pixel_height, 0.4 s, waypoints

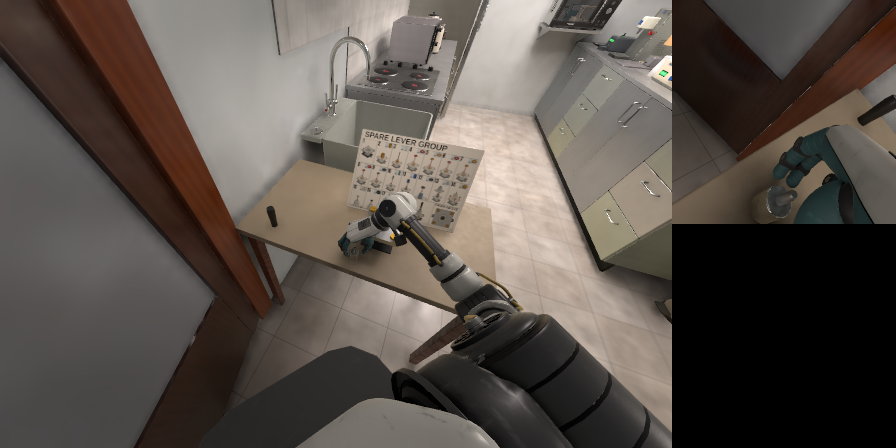R 80 619 426, -3 100 -1, -100 -3 -6, 42, tips 15 18 124, 23 75 126, 6 75 125, -10 40 66, -21 39 60. Base. Head -29 46. Camera 657, 2 75 66, 100 -2 0

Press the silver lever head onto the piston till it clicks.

R354251031500500500494t500505500i500494499m500496500r500500500l500500500 B500500500
